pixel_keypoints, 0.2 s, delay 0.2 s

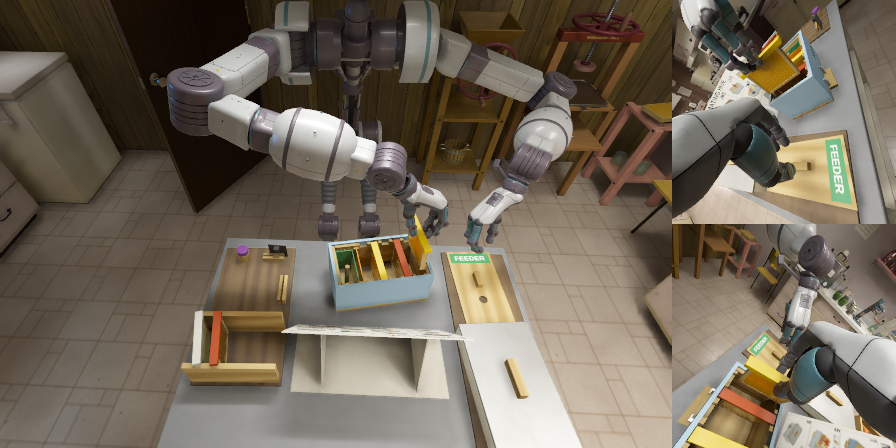R 228 14 958, 2 75 66, 99 -11 9, 15, tips 21 38 155, 30 73 155, 6 74 154. L 430 52 1046, 14 82 56, 88 -37 31, 31, tips 21 -32 153, 30 -84 155, 6 -84 154. Base. Camera 954, 0 -68 -73

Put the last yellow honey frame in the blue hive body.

R590469522578518525586517524t500513497i500492497m500493497 L649473500650521499639529501t500500500i500500500m500500500 B500500500
